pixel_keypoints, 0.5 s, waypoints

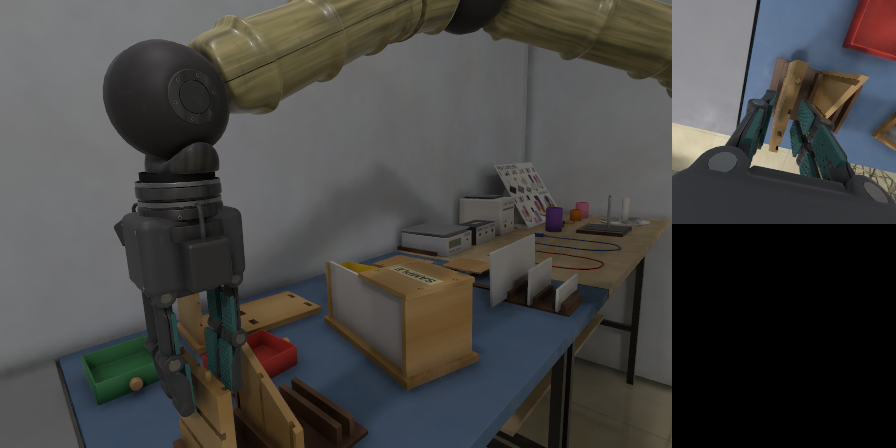R -122 133 325, 2 98 21, 73 -16 66, 30. Base. Camera 306, -5 -99 -16

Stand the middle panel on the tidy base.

R353561511339768511393731510 B500500500
